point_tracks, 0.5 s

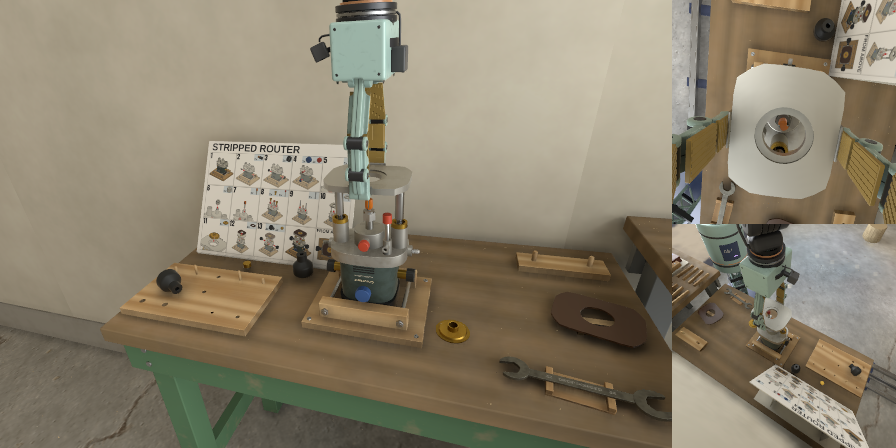R 57 -86 676, 5 89 45, 30 -45 84, 121. Base. Camera 1276, -6 -89 -45
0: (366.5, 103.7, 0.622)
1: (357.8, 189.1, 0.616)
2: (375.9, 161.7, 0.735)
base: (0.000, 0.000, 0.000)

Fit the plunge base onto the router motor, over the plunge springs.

0: (366.7, 109.0, 0.624)
1: (358.6, 193.0, 0.623)
2: (375.4, 166.7, 0.734)
